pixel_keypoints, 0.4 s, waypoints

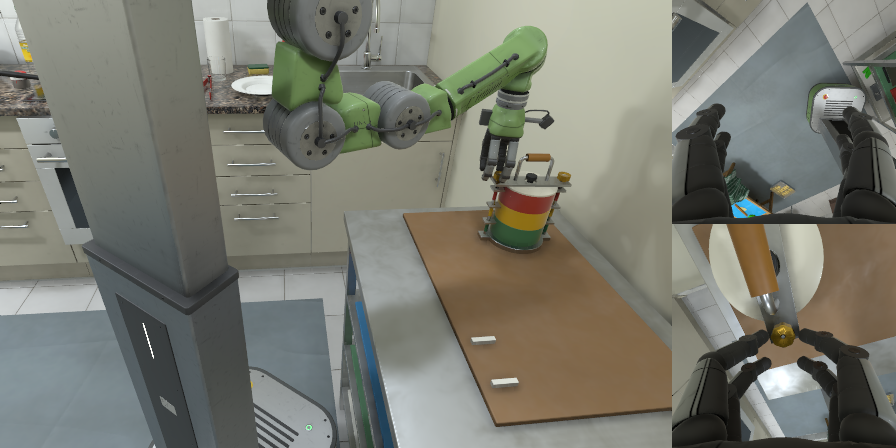R 350 -119 980, -4 83 55, -17 54 -82, 32, tips 18 -24 147, 18 24 147, -18 24 147, -18 -24 147. L -462 -338 1261, -3 83 56, 83 33 -44, 126, tips 18 74 147, 18 -74 147, -18 -74 147, -18 74 147. Base. Camera 629, 3 -83 -56

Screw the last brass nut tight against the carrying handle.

R667344502654417492656425513t500508500i500490499m500492500r500508500 L331258500 B500500500
